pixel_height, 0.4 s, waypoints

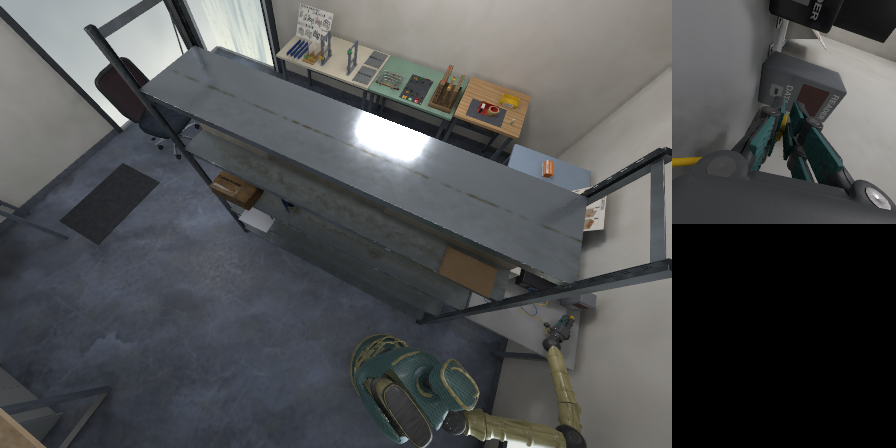R 1503 1713 127, 75 8 65, 5 -100 7, 10. Base. Camera 1776, 1 91 42, 100 -2 0

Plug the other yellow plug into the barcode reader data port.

R566318057501500499490 B500500500
